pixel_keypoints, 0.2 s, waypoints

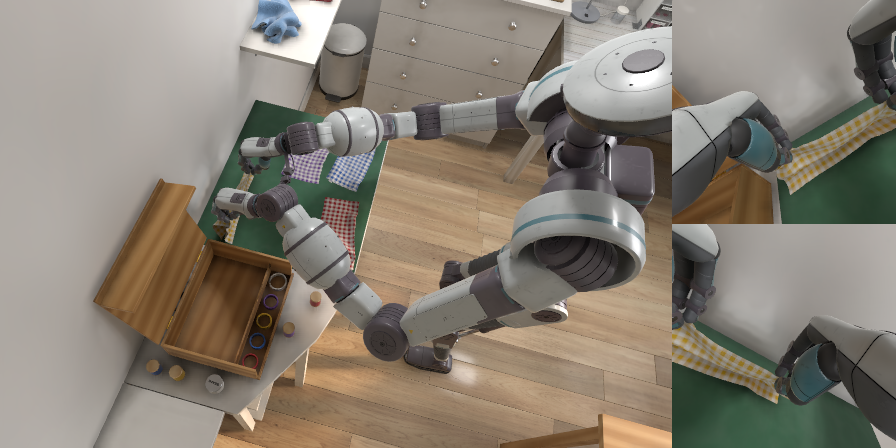R -275 -178 1490, -31 42 85, -91 -38 -14, 0, tips 22 46 152, 30 65 153, 6 59 154. L -321 -28 1396, -31 40 86, 91 37 15, 0, tips 22 -52 153, 30 -70 154, 6 -60 154. Base. Camera 1328, 9 -48 -87

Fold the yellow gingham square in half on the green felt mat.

R431396512424426511419422510t500503499i500500499m500499499 L410470514404496512398491511t500492497i500504499m500501500 B500501500
